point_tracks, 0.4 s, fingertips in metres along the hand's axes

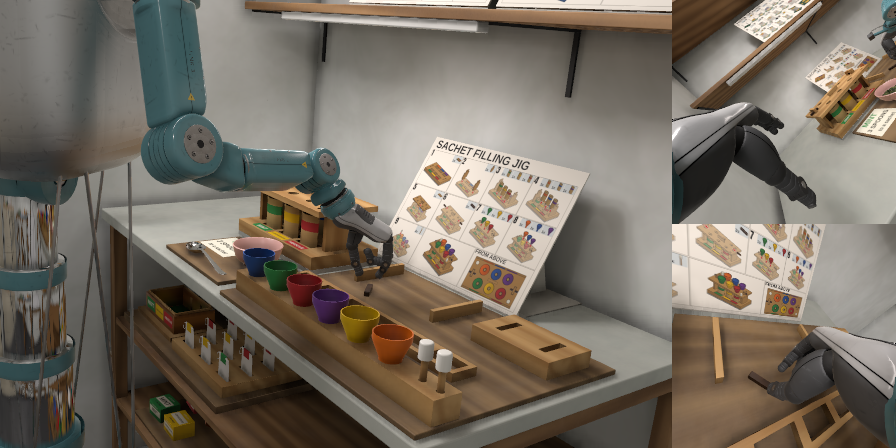R 63 87 1374, -3 89 45, 98 12 -17, 11, tips 15 28 125, 15 65 126, 6 44 74. L -490 -218 1692, 43 82 36, -86 50 -10, 96, tips 15 12 123, 21 -106 124, 4 -106 125. Base. Camera 495, 7 -96 -26
0: (371.8, 211.6, 1.320)
1: (360.4, 268.5, 1.376)
2: (376.9, 270.6, 1.371)
3 thumb: (0.015, 0.028, 0.125)
4 index: (0.015, 0.065, 0.126)
5 middle: (0.006, 0.044, 0.074)
10: (92.7, 81.2, 1.649)
11: (99.1, 140.2, 1.686)
12: (144.1, 115.6, 1.698)
13 thumb: (0.015, 0.012, 0.123)
14 index: (0.021, -0.106, 0.124)
15 middle: (0.004, -0.106, 0.125)
base: (0.000, 0.000, 0.000)

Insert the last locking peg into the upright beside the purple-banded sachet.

0: (371.5, 214.3, 1.321)
1: (360.2, 270.9, 1.378)
2: (376.7, 273.1, 1.372)
3 thumb: (0.016, 0.028, 0.125)
4 index: (0.015, 0.066, 0.126)
10: (92.7, 81.1, 1.648)
11: (99.1, 140.1, 1.686)
12: (144.1, 115.6, 1.698)
